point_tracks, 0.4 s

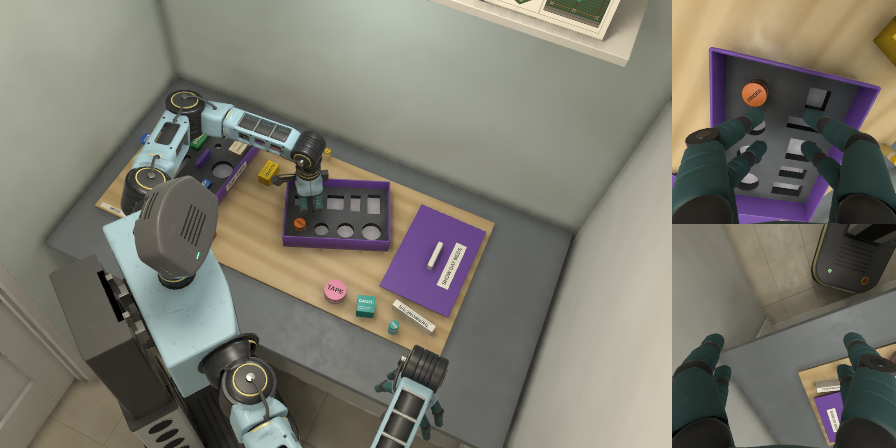R 147 365 1345, -4 51 86, -70 -63 35, 112, tips 19 -66 131, 19 66 131, -19 66 131, -19 -66 131. L -71 -60 1730, -3 51 86, -17 -85 49, 37, tips 18 26 131, 19 -27 131, -19 -26 131, -19 26 131. Base. Camera 1555, 3 -51 -86
0: (415.9, 385.8, 1.242)
1: (432.0, 427.8, 1.323)
2: (384.0, 380.7, 1.368)
3: (0.019, -0.066, 0.131)
4: (0.019, 0.066, 0.131)
5: (-0.019, 0.066, 0.131)
6: (-0.019, -0.066, 0.131)
10: (307.5, 173.8, 1.627)
11: (306.1, 191.1, 1.744)
12: (309.3, 209.3, 1.716)
13: (0.018, 0.026, 0.131)
14: (0.019, -0.027, 0.131)
15: (-0.019, -0.026, 0.131)
16: (-0.019, 0.026, 0.131)
base: (0.000, 0.000, 0.000)

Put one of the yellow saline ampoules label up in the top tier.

0: (416.0, 385.7, 1.243)
1: (432.1, 427.7, 1.323)
2: (384.1, 380.6, 1.368)
10: (316.1, 146.7, 1.657)
11: (320.2, 168.6, 1.770)
12: (311.2, 180.2, 1.750)
13: (0.018, 0.022, 0.131)
14: (0.019, -0.021, 0.130)
15: (-0.019, -0.020, 0.131)
16: (-0.019, 0.021, 0.130)
